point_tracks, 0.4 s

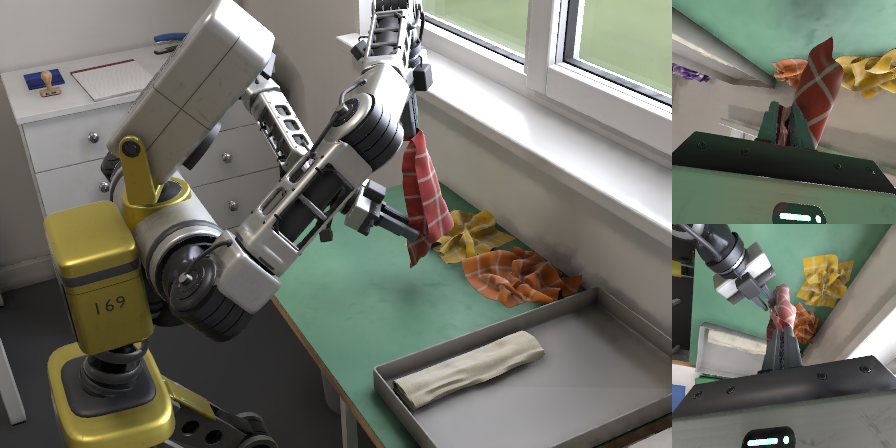R 128 -166 1362, 17 82 55, 43 -57 70, 3. L 137 11 1440, 88 46 12, 14 -50 85, 17. Base. Camera 875, -5 -86 -50
0: (400.6, 61.6, 1.296)
1: (407.2, 129.7, 1.354)
2: (412.0, 123.3, 1.371)
10: (352.5, 198.8, 1.426)
11: (411.2, 224.2, 1.456)
12: (409.9, 234.5, 1.424)
base: (0.000, 0.000, 0.000)

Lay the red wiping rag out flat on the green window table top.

0: (400.6, 61.5, 1.296)
1: (406.9, 129.9, 1.354)
2: (412.3, 122.8, 1.371)
10: (352.4, 198.8, 1.426)
11: (410.8, 226.5, 1.449)
12: (410.1, 232.1, 1.432)
